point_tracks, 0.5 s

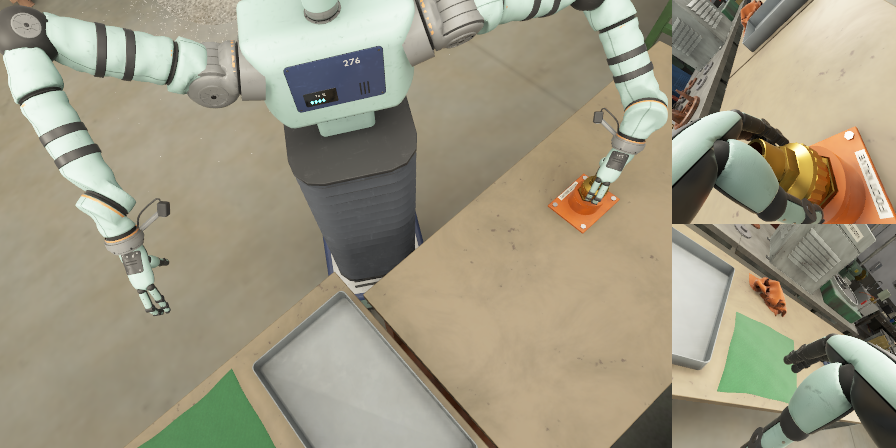R -339 121 863, 16 41 90, 14 89 -44, 81, tips 13 -10 103, 18 89 104, 3 90 105. L 634 -93 1067, 16 40 90, 45 -84 29, 62, tips 13 -2 105, 18 -76 105, 4 -77 106. Base. Camera 1112, -16 -41 -90
0: (128.1, 264.5, 0.755)
1: (164.2, 260.9, 0.885)
2: (162.8, 309.3, 0.841)
3: (0.013, -0.010, 0.103)
4: (0.018, 0.089, 0.104)
5: (0.003, 0.090, 0.105)
10: (614.9, 158.9, 0.959)
11: (598.8, 171.4, 1.079)
12: (589.5, 199.0, 1.055)
13: (0.013, -0.002, 0.105)
14: (0.018, -0.076, 0.105)
15: (0.004, -0.077, 0.106)
base: (0.000, 0.000, 0.000)

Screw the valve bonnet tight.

0: (128.0, 264.6, 0.755)
1: (164.0, 260.9, 0.885)
2: (162.7, 309.3, 0.841)
10: (614.1, 159.4, 0.958)
11: (581.4, 174.3, 1.084)
12: (606.3, 199.0, 1.047)
13: (0.013, -0.001, 0.105)
base: (0.000, 0.000, -0.001)
